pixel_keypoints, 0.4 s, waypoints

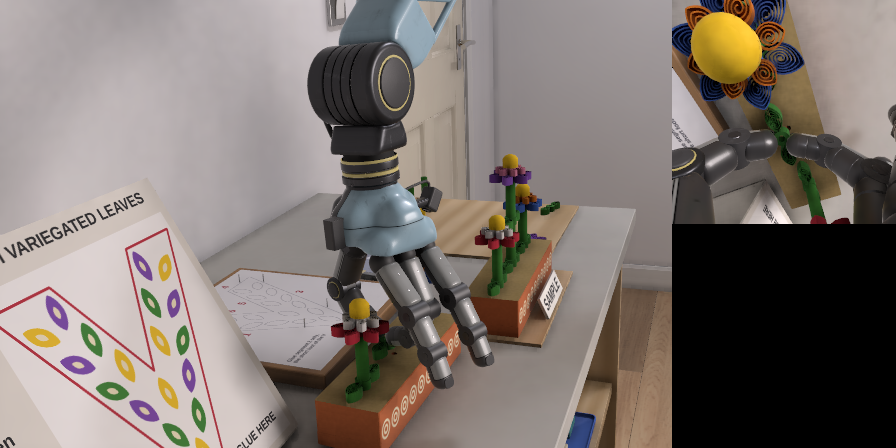R 57 126 863, 11 96 25, 65 12 -75, 7, tips 0 -18 158, 30 106 171, 0 12 160, -30 105 171. Camera 442, -7 -95 -29

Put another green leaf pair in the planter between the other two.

R546524499550677495563684502t500502498i500500500m500495497r500500500
